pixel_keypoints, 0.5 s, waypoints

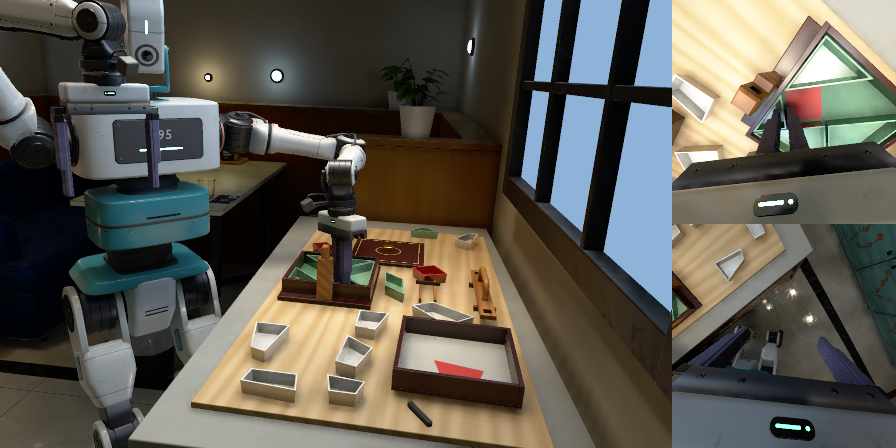R -380 -68 902, -4 96 28, -78 15 -61, 128. L 15 139 1240, 1 98 21, -57 -17 80, 13. Base. Camera 519, 4 -96 -27

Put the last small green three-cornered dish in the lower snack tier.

R271333500 L510486505506557505514563505 B500500500
